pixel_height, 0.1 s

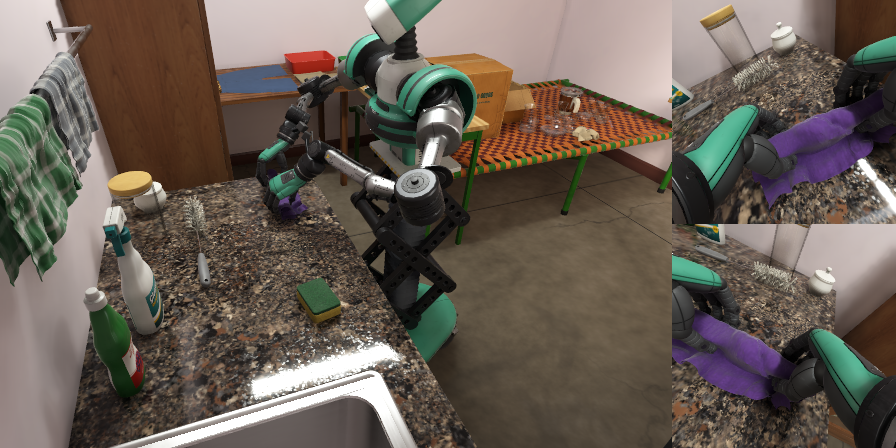R -199 665 1179, 8 95 -30, -93 -4 -37, 21, tips 15 27 124, 21 62 125, 4 65 125, -13 59 122, -28 60 109. L -165 665 1066, -12 95 28, 96 3 29, 30, tips 16 -24 124, 21 -69 126, 4 -68 126, -12 -65 122, -27 -64 109. Base. Camera 826, -1 57 82, 100 1 0

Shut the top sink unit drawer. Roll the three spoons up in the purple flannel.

R273182167500500500485t501512497i500493498m500494499r500497500l500499500 L280201166500500500485t500488497i500508498m499504499r500503500l500500500
